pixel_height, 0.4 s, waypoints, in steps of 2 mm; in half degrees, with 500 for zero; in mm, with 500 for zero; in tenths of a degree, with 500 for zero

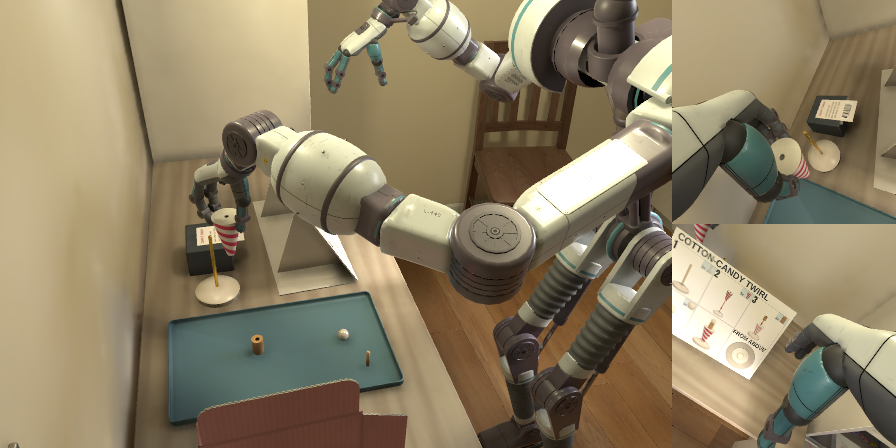R 57 654 1612, 0 100 0, -96 0 -29, 119, tips 21 -14 152, 30 130 154, 6 130 155. L -226 711 1046, 1 100 1, 84 -1 -55, 48, tips 21 -22 153, 33 -91 155, 9 -90 154. Base. Camera 1759, 0 57 82, 100 0 0

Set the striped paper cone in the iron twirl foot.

R357082552500500500500t500500500i500500500 L202189534500520501485t501494499i499503499m500502499 B500500500
